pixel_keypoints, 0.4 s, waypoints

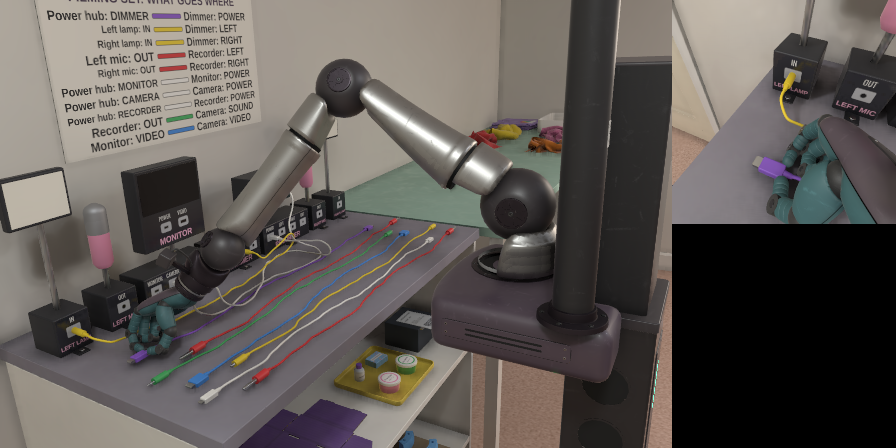R -337 235 1032, -16 97 -18, -87 -5 49, 4, tips 19 32 106, 18 60 108, 7 44 68, -10 40 61, -21 40 55. Base. Camera 519, -5 -95 -30

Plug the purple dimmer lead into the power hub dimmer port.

R344521506323617506317613507t499505497i502494497m500500495r500501497l500501497
